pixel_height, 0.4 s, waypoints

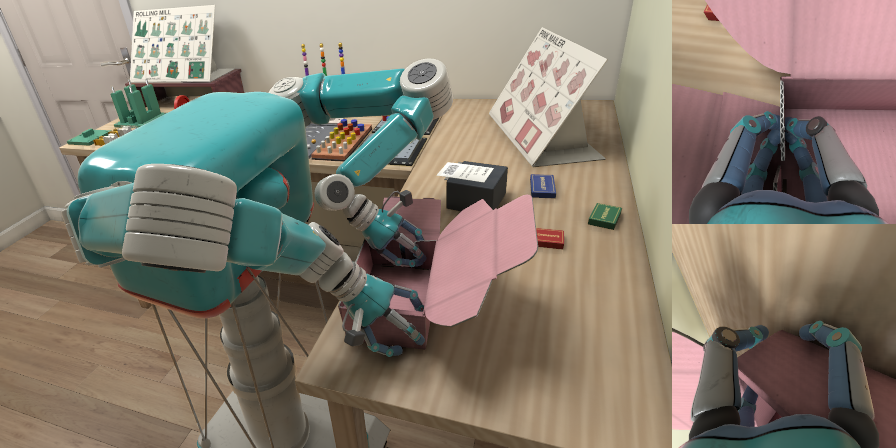R 51 576 579, 62 78 -6, -40 38 84, 52, tips 0 -31 123, 31 0 123, 0 34 123, -31 0 123. L 100 577 782, 72 67 -17, 28 -51 -81, 0, tips 0 6 122, 9 0 122, 0 -8 122, -7 0 123. Base. Camera 609, -6 52 85, 99 11 0

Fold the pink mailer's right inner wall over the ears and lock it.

R407332032500500500493t500500500i500500500m500493499r499500500 L419256031500500500499t500479485i471500476m500529475r531500473 B500500500
